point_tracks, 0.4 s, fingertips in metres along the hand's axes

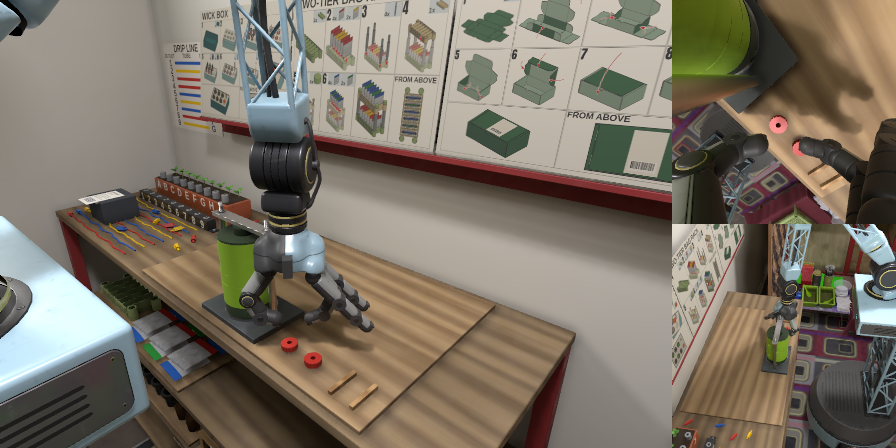R -73 168 727, 1 93 38, 100 -3 4, 36, tips 0 -31 158, 30 123 159, 0 28 160, -30 122 159. Base. Camera 1275, -2 -93 -38
0: (289.1, 258.3, 0.682)
1: (276.2, 321.6, 0.726)
2: (309.0, 320.4, 0.728)
3 thumb: (0.000, -0.031, 0.158)
4 index: (0.030, 0.123, 0.159)
5 middle: (0.000, 0.028, 0.160)
6 ring: (-0.030, 0.122, 0.159)
base: (0.000, 0.000, 0.000)

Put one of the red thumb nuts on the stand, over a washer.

0: (283.6, 274.2, 0.693)
1: (272.0, 334.9, 0.740)
2: (304.1, 334.9, 0.738)
4 index: (0.030, 0.126, 0.156)
6 ring: (-0.030, 0.126, 0.156)
